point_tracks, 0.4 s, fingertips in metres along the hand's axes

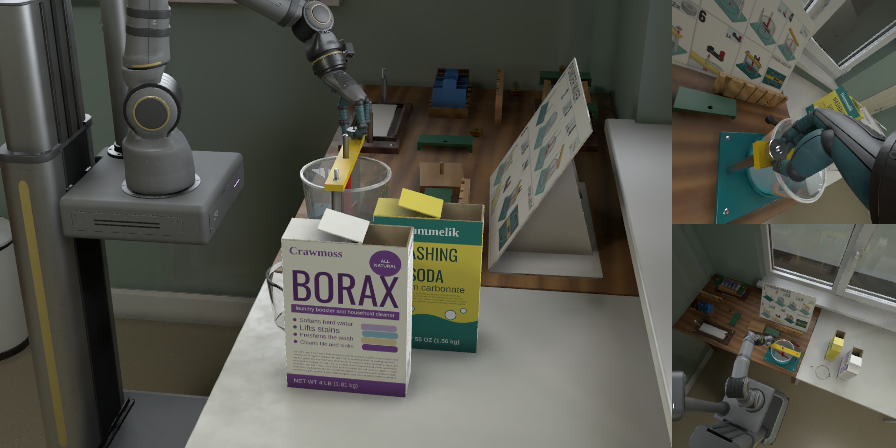R 33 -171 1903, 1 91 42, 61 33 -72, 15, tips 4 26 103, 14 55 105, 3 50 103. Base. Camera 821, -1 -91 -42
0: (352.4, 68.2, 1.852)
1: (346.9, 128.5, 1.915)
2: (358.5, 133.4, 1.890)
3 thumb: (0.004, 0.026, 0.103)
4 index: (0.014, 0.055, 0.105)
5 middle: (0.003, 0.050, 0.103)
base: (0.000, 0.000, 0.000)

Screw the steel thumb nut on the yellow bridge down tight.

0: (354.8, 66.8, 1.857)
1: (350.9, 127.6, 1.916)
2: (360.0, 130.7, 1.900)
3 thumb: (0.005, 0.027, 0.102)
4 index: (0.015, 0.054, 0.105)
5 middle: (0.003, 0.049, 0.103)
